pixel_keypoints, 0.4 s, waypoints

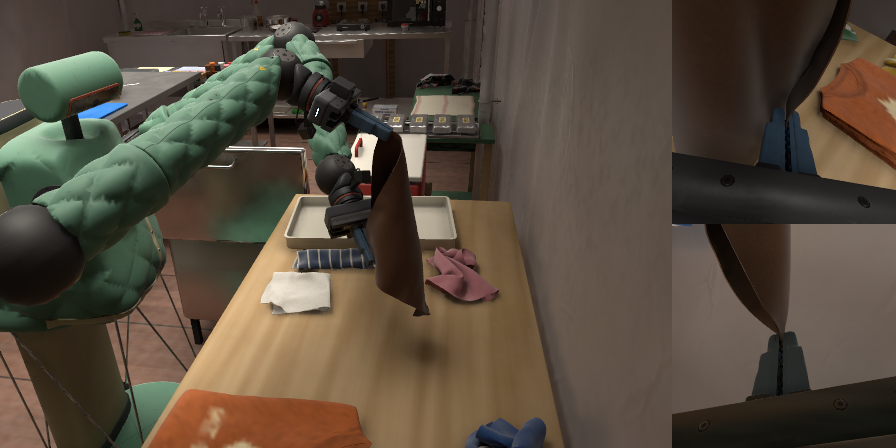R 82 -157 927, 86 49 -10, 36 -47 81, 2. L 68 64 1037, 33 79 -51, -94 21 -27, 2. Base. Camera 746, -4 -89 -46

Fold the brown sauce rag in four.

R498290501546362502551357496 L502465494522543506535536509 B500500500
